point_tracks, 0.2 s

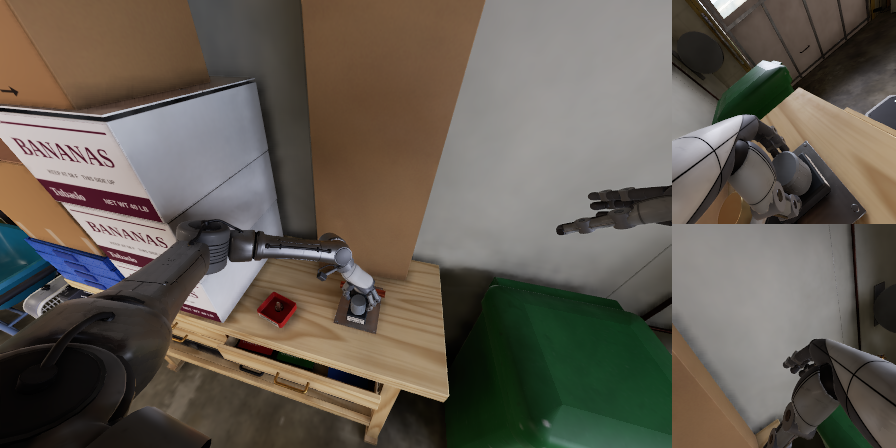R 409 -20 387, -39 4 92, 86 -35 38, 104, tips 9 -10 133, 25 112 135, 7 113 135, -11 113 131. L 76 265 802, -2 78 62, -92 -25 29, 60, tips 12 -13 134, 26 -89 135, 6 -89 135, -11 -44 71. Camera 789, 0 -78 -62
0: (722.2, 202.0, 0.277)
1: (565.0, 224.2, 0.364)
2: (599.6, 199.3, 0.410)
3: (0.009, -0.010, 0.133)
4: (0.025, 0.112, 0.135)
5: (0.007, 0.113, 0.135)
6: (-0.011, 0.113, 0.131)
10: (360.5, 278.3, 0.728)
11: (346.3, 296.6, 0.814)
12: (368.7, 304.8, 0.791)
13: (0.012, -0.013, 0.134)
14: (0.026, -0.089, 0.135)
15: (0.006, -0.089, 0.135)
16: (-0.011, -0.044, 0.071)

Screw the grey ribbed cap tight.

0: (722.3, 202.0, 0.277)
1: (565.1, 224.2, 0.364)
2: (599.8, 199.3, 0.410)
10: (360.1, 278.5, 0.727)
11: (345.8, 301.1, 0.801)
12: (369.4, 301.1, 0.801)
13: (0.012, -0.012, 0.134)
